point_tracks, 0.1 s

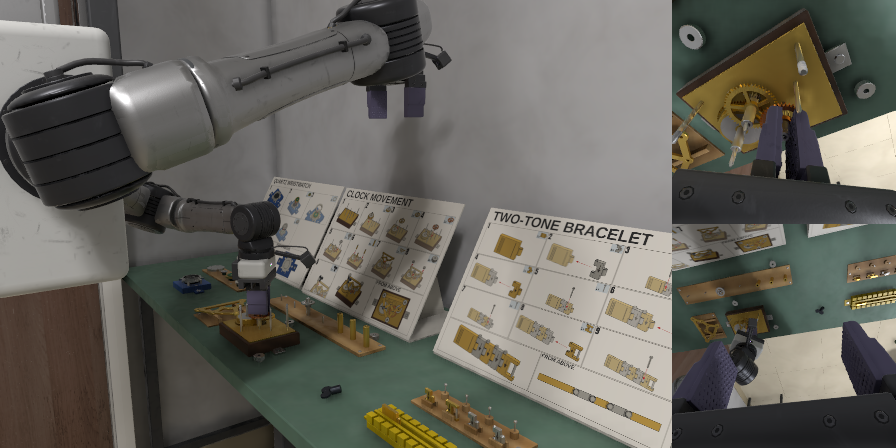R 108 -207 1000, 2 98 17, 54 14 -83, 94. L -153 165 1085, 2 98 18, -11 18 -98, 8. Base. Camera 424, -2 -98 -17
0: (394.2, 42.3, 0.979)
1: (375.3, 111.5, 1.047)
2: (414.7, 109.4, 0.953)
10: (255.7, 246.8, 1.064)
11: (256.4, 308.0, 1.071)
12: (260.0, 303.4, 1.099)
base: (0.000, 0.000, 0.000)

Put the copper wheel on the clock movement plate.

0: (394.1, 42.3, 0.979)
1: (375.2, 111.5, 1.047)
2: (414.6, 109.4, 0.953)
10: (255.9, 250.3, 1.065)
11: (255.6, 312.7, 1.065)
12: (261.0, 305.5, 1.107)
